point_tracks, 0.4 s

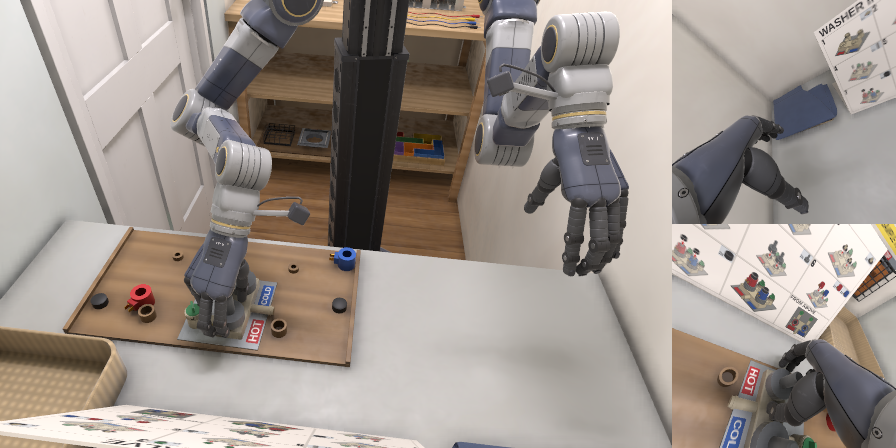R -169 141 739, -4 74 68, -34 63 -70, 55, tips 16 12 124, 24 81 125, 6 82 125, -10 40 61, -22 39 56. L 282 13 602, -5 75 65, -14 -65 74, 96, tips 15 12 123, 21 -106 124, 4 -106 125, -13 -107 122, -28 -104 102. Base. Camera 657, 4 -74 -67
0: (219.8, 260.0, 0.658)
1: (240.9, 293.8, 0.765)
2: (217.7, 329.3, 0.713)
3: (0.016, 0.012, 0.124)
4: (0.024, 0.081, 0.125)
5: (0.006, 0.082, 0.125)
6: (-0.010, 0.040, 0.061)
7: (-0.022, 0.039, 0.056)
10: (588.5, 155.0, 0.523)
11: (530.3, 205.4, 0.645)
12: (574.2, 265.1, 0.559)
13: (0.015, 0.012, 0.123)
14: (0.021, -0.106, 0.124)
15: (0.004, -0.106, 0.125)
16: (-0.013, -0.107, 0.122)
17: (-0.028, -0.104, 0.102)
base: (0.000, 0.000, 0.000)

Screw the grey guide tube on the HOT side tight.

0: (219.8, 258.9, 0.658)
1: (222.8, 293.7, 0.763)
2: (236.3, 328.5, 0.713)
3: (0.016, 0.011, 0.124)
6: (-0.010, 0.040, 0.065)
7: (-0.021, 0.040, 0.058)
10: (588.4, 155.4, 0.523)
11: (530.2, 205.7, 0.645)
12: (574.2, 265.4, 0.559)
